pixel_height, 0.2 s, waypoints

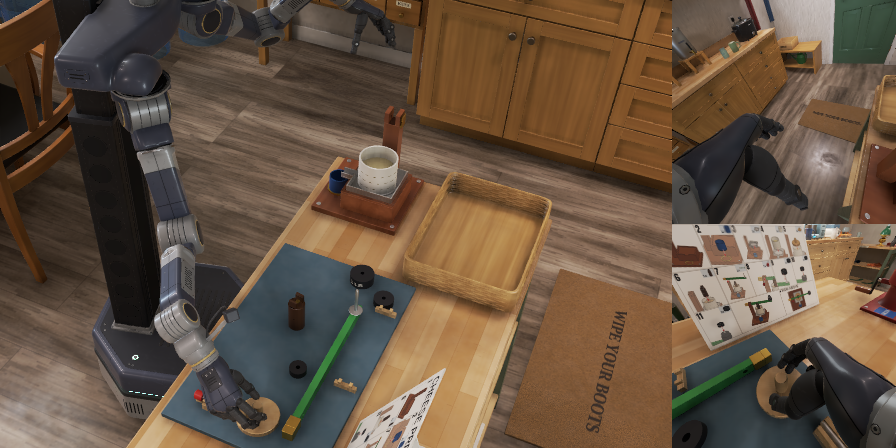R -118 1398 980, 58 81 12, 20 0 -98, 40, tips 15 19 124, 24 74 125, 6 74 125, -10 40 66, -22 39 60. L 136 1158 1983, 13 95 -30, -90 -1 -43, 96, tips 15 12 123, 21 -106 124, 4 -106 125, -13 -107 122, -28 -104 102. Base. Camera 1450, 2 68 74, 100 -3 0

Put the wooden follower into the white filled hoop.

R255405052500499500489t500505500i500494500m500494500r500500500l501500500 L372045292 B500500500
